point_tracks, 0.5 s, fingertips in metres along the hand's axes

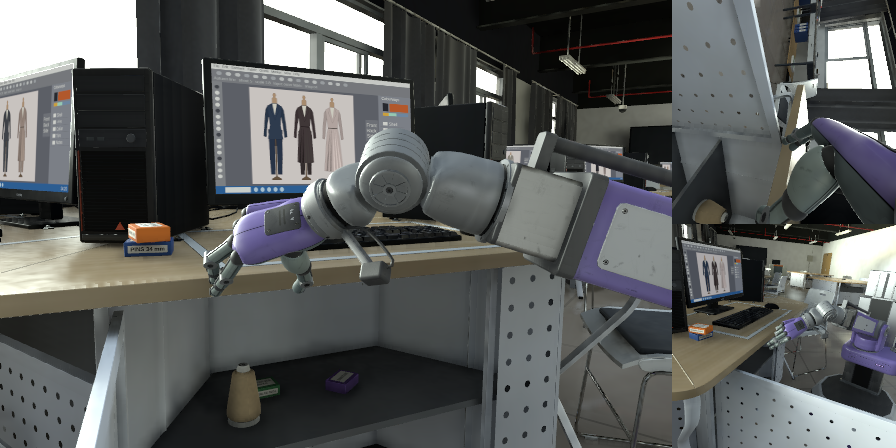R -95 73 596, -22 60 77, -97 -6 -24, 86, tips 15 -3 122, 23 97 121, 6 98 123, -9 32 78, -18 33 70. Camera 498, 1 -99 -11
0: (268.4, 224.7, 0.504)
1: (299.8, 284.4, 0.609)
2: (212.0, 281.9, 0.584)
3 thumb: (0.015, -0.003, 0.122)
4 index: (0.023, 0.097, 0.121)
5 middle: (0.006, 0.098, 0.123)
6 ring: (-0.009, 0.032, 0.078)
7 little: (-0.018, 0.033, 0.070)

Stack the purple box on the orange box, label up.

0: (288.2, 322.6, 0.556)
1: (326.8, 361.8, 0.656)
2: (247.2, 357.1, 0.650)
3 thumb: (0.015, -0.004, 0.122)
6 ring: (-0.009, 0.031, 0.078)
